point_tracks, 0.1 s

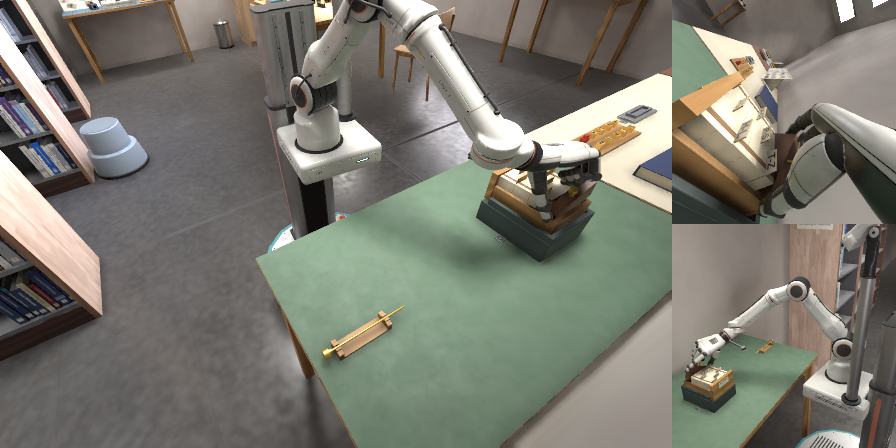R 571 -70 779, 57 72 40, 77 -64 4, 86, tips 20 -7 176, 22 137 178, 9 63 94, -14 59 84, -31 58 76. Base. Camera 1492, -6 -71 -70
0: (553.2, 155.4, 0.731)
1: (551.6, 208.4, 0.777)
2: (583.6, 181.0, 0.782)
3: (0.020, -0.007, 0.176)
4: (0.022, 0.137, 0.178)
5: (0.009, 0.063, 0.094)
6: (-0.014, 0.059, 0.084)
7: (-0.031, 0.058, 0.076)
base: (0.000, 0.000, 0.000)

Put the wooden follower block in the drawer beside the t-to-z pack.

0: (553.0, 155.9, 0.732)
1: (553.9, 206.6, 0.778)
2: (581.4, 182.9, 0.782)
3: (0.023, 0.012, 0.179)
4: (0.022, 0.121, 0.181)
5: (0.009, 0.063, 0.091)
6: (-0.015, 0.060, 0.081)
7: (-0.031, 0.059, 0.073)
